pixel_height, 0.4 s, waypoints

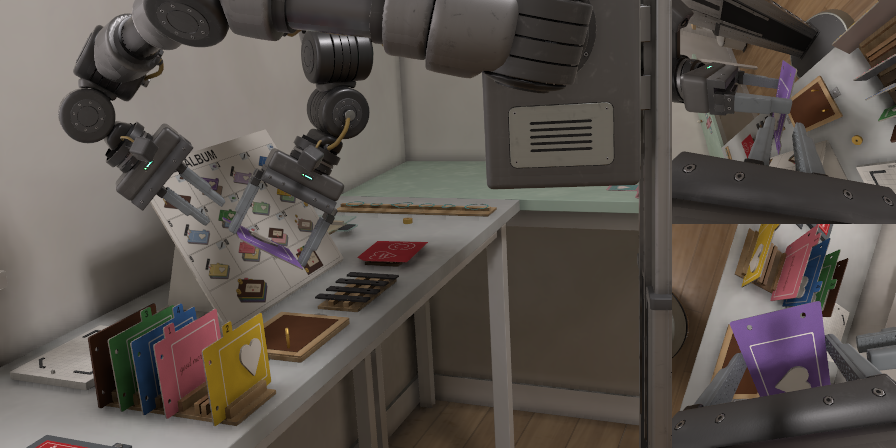R -120 321 1255, -53 83 -15, -82 -55 -14, 99. L -202 266 1254, 68 71 19, -69 71 -15, 24. Base. Camera 499, -2 24 97, 100 8 0

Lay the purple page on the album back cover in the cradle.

R275276113498543459496 L188235207503538544500 B500500500
